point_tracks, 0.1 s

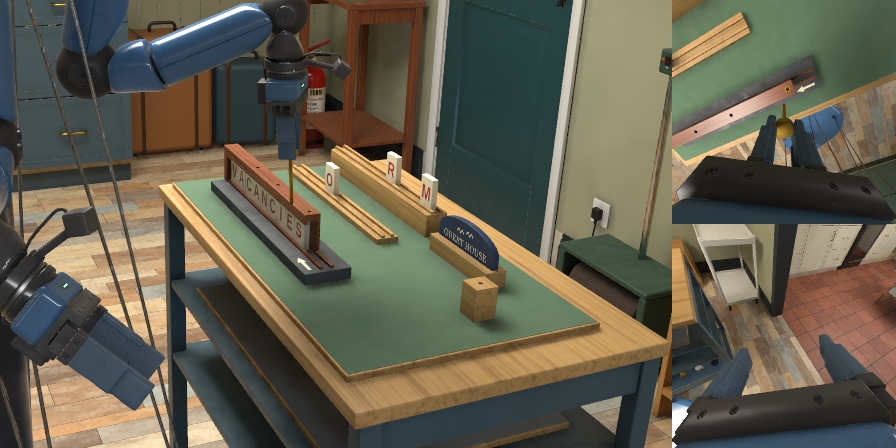R -184 143 942, 78 61 13, 8 11 -99, 94. L -76 -123 1630, 1 92 39, -17 38 -91, 24. Base. Camera 720, 4 -92 -38
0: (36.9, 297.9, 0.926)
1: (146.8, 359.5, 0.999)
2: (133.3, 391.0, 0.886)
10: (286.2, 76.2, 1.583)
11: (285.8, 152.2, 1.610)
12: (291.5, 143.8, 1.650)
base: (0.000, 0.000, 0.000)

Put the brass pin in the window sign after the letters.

0: (36.2, 297.8, 0.926)
1: (146.3, 359.4, 0.999)
2: (132.6, 390.8, 0.886)
10: (291.8, 76.8, 1.582)
11: (292.9, 150.5, 1.619)
12: (295.5, 146.7, 1.638)
